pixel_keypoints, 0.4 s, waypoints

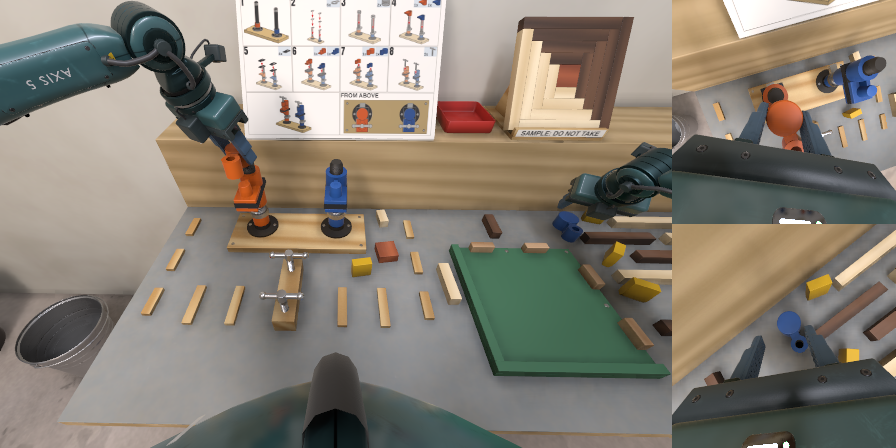R 552 -37 634, 28 20 94, 88 32 -34, 56. L -179 -131 516, 20 43 88, 86 34 -37, 44. Base. Head 0 44. Camera 501, 0 -72 -69

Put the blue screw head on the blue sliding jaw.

R774450508 L362310506413396508392384502 B500500500
